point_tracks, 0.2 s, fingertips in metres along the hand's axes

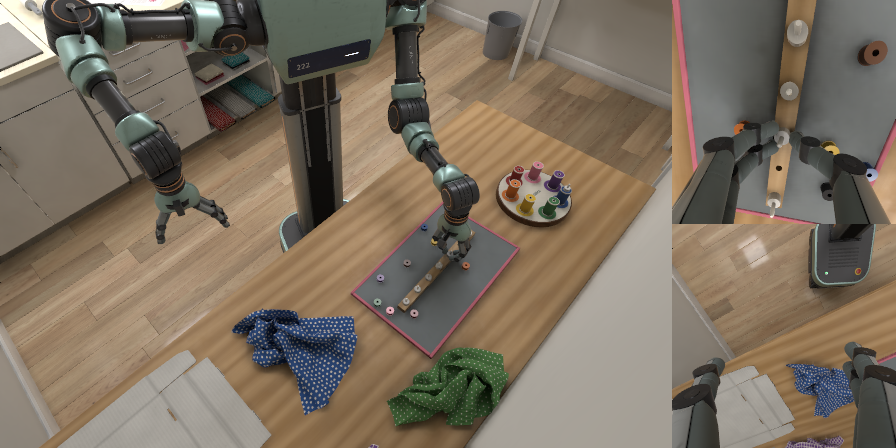R -332 11 993, 3 60 80, 93 -31 19, 126, tips 0 -75 146, 12 74 147, -12 74 147. L 320 78 1203, 10 64 76, -77 -43 46, 10, tips 0 14 146, 12 -14 146, -12 -12 147. Base. Camera 1056, -3 -61 -80
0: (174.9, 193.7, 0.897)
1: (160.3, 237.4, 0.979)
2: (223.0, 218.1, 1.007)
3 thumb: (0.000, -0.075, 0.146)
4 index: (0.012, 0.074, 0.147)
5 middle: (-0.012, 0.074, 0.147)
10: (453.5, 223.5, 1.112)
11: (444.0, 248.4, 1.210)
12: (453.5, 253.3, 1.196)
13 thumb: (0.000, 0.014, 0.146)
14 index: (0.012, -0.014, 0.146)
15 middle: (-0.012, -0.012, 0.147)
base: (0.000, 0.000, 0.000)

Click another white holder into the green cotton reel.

0: (175.0, 193.7, 0.897)
1: (160.3, 237.5, 0.979)
2: (223.0, 218.2, 1.007)
10: (452.9, 223.8, 1.114)
11: (444.8, 249.3, 1.210)
12: (451.2, 252.6, 1.201)
13 thumb: (0.000, -0.001, 0.140)
14 index: (0.012, -0.003, 0.143)
15 middle: (-0.012, -0.004, 0.143)
